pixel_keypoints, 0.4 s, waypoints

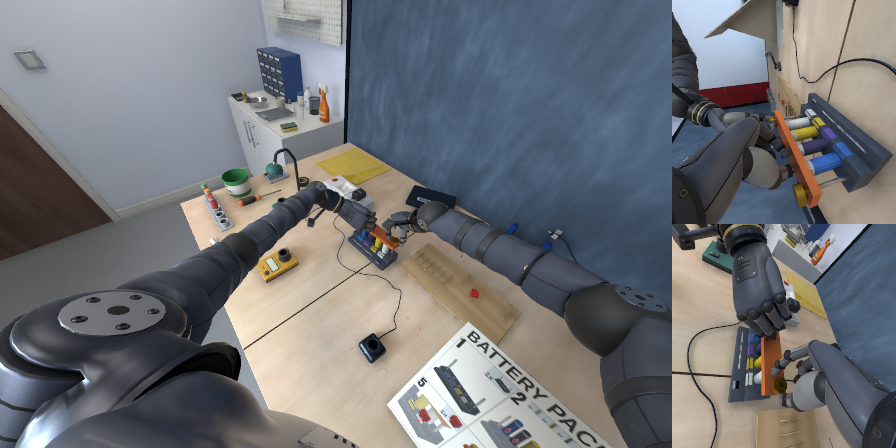R 193 49 744, 0 70 71, -19 -70 69, 7, tips 0 31 125, 31 60 125, 7 45 69, -10 41 62, -22 40 56. L 120 -1 804, 68 12 72, -53 -60 60, 1, tips 15 -35 124, 16 -59 125, 7 -43 74, -9 -40 66, -22 -39 60. Base. Head 29 46. Camera 686, 0 -70 -71

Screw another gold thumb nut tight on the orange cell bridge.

R566480502559524508558518498t511510500i493489497m500500499r500500499l500500500 L511497512530499516535507509t500500501i500496501m500500500r500500499l500500499 B500500500
